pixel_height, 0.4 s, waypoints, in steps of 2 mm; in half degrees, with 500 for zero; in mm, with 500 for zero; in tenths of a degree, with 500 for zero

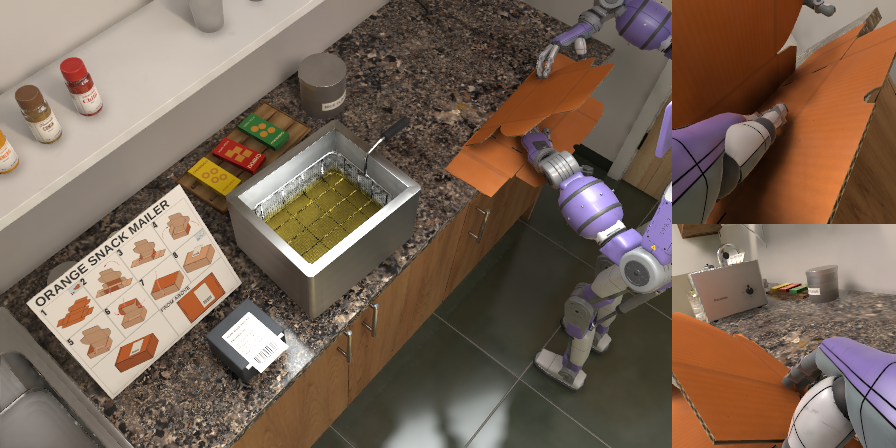R 597 1254 1310, -4 71 -71, -100 -7 -1, 96, tips 15 -12 123, 20 99 126, 4 106 125, -12 107 122. L 500 1366 1116, -5 95 30, 14 31 -94, 30, tips 56 -104 74, 27 -144 97, 4 -154 101, -18 -144 98. Base. Camera 2234, 0 83 55, 100 1 0

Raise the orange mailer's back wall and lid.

R566076485522481502500t500500500i500494501m500500500r500500500 L531160436494500498485t500500500i500500498m501513512r501504504 B500500500
